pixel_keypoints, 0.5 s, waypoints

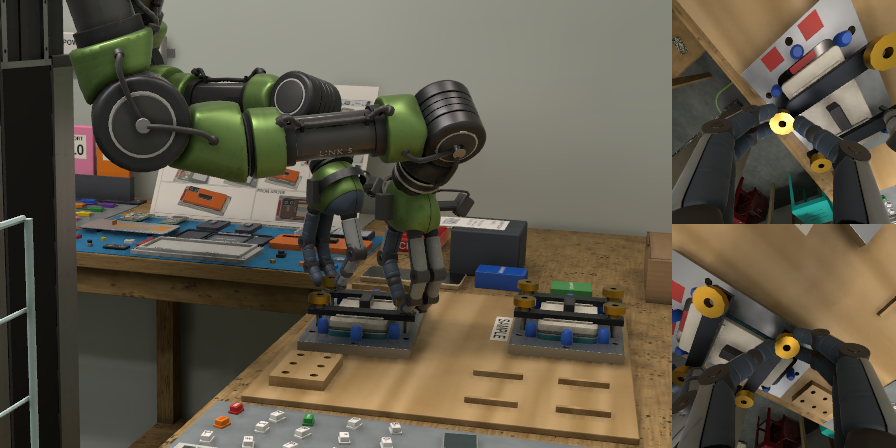R 87 91 1329, -3 98 20, 48 19 -86, 17, tips 0 -17 143, 12 18 146, -12 17 146. L -4 69 1426, -3 98 20, 60 17 -78, 17, tips 0 17 143, 12 -15 146, -12 -18 146. Base. Camera 411, 3 -98 -20

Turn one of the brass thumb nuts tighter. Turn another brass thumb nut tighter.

R574466499574605495566611505t500515494i500485494m500484495 L498442500494579502497573497t500482492i500516493m500519492
